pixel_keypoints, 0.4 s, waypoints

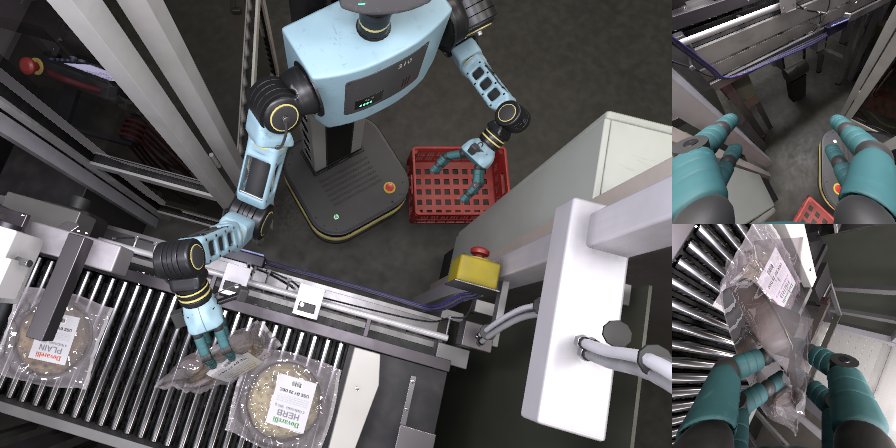R -223 251 903, 21 87 45, 30 38 -87, 0, tips 17 -3 124, 19 13 132, -19 14 132, -19 -3 125. L 306 -109 1239, -59 70 41, -63 -71 31, 95, tips 18 56 131, 19 -56 131, -19 -56 131, -19 56 131. Camera 2010, 1 -24 -97

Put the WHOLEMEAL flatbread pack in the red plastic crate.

R395619481426680485430687485t501517490i500456464m500454462r500530477 L645386500t500501500i500500500m500500500r500500500
